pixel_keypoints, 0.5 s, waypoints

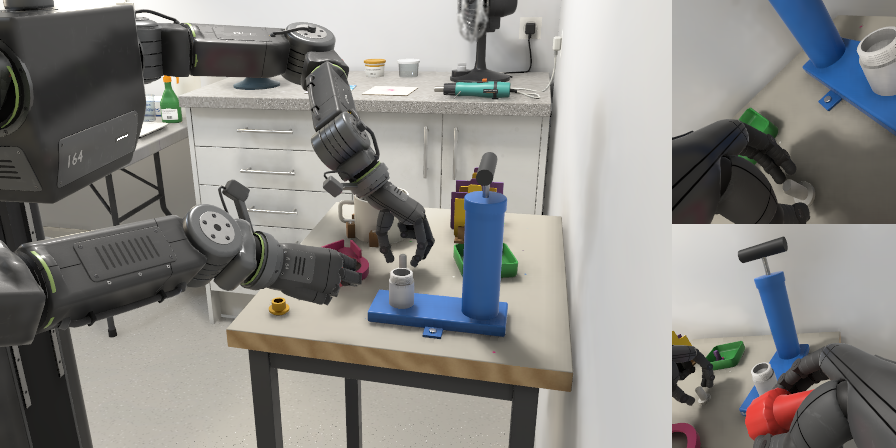R -7 64 842, 24 26 94, 96 7 -26, 33, tips 14 13 104, 20 58 105, 6 58 106, -8 36 47, -18 35 43. L 103 51 1023, 4 93 36, -96 -7 26, 26, tips 13 -20 104, 20 -58 105, 5 -58 105, -9 -34 55, -18 -33 50. Base. Camera 1292, -3 -93 -36

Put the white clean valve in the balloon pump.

R468542500480571498508575502t502523495i498487496m500491497r500499501l500500500 L565437500556547498575549502t500493500i500507500m500510500r500500500l499500499 B500500500
